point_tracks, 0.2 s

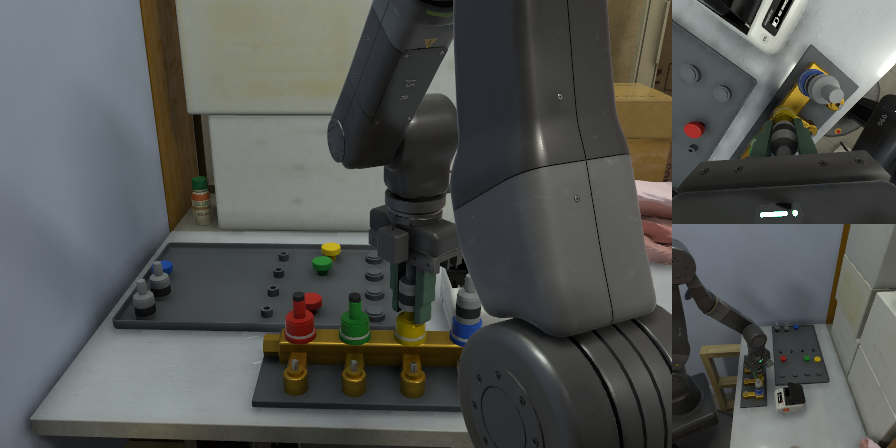R 94 103 747, 2 92 39, 62 29 -73, 29. Base. Camera 1228, -1 -92 -39
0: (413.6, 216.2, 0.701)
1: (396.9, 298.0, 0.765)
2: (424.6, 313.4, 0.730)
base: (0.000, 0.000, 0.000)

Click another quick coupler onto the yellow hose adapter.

0: (413.3, 222.4, 0.703)
1: (404.4, 307.8, 0.757)
2: (416.1, 314.4, 0.742)
